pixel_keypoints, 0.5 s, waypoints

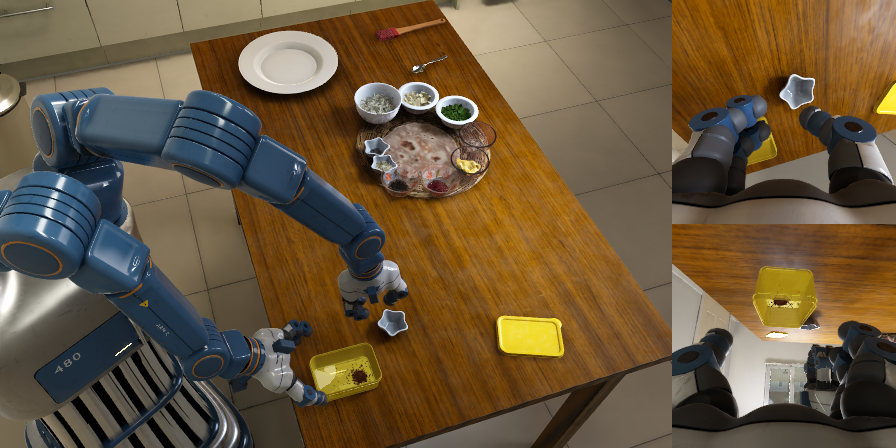R -51 241 1080, 68 26 68, -30 -75 59, 99, tips 0 -62 116, 15 60 118, -15 60 118. L 72 140 1155, 18 58 79, 97 -24 -5, 29, tips 0 26 115, 15 -25 117, -15 -25 117. Camera 1851, 1 -62 -79

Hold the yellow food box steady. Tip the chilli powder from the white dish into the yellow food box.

R411691484475754484455657487t500500500i500500500m500500500 L526557496551604496522614496t500500500i500500500
